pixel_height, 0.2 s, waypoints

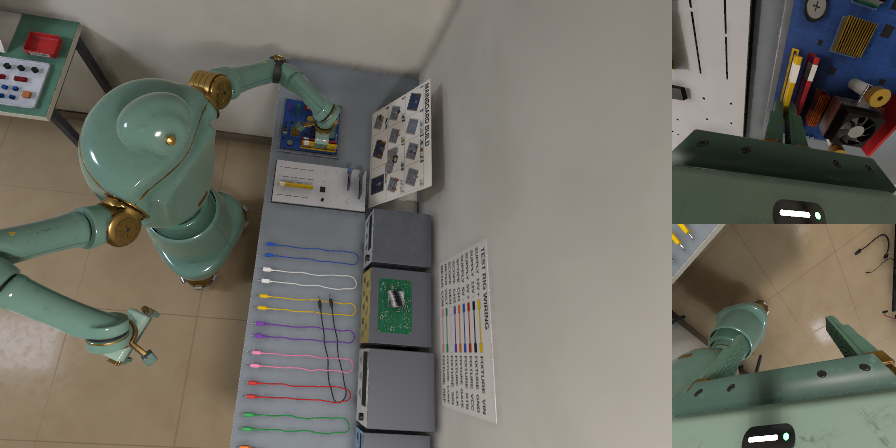R -345 1095 39, 0 100 0, -42 0 -91, 110. L 125 1307 751, 0 100 1, 7 -1 100, 5. Base. Camera 1371, 13 94 31, 99 -14 0

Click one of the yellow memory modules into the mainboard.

R140335277500500500500 L318143062499499500495 B500500500
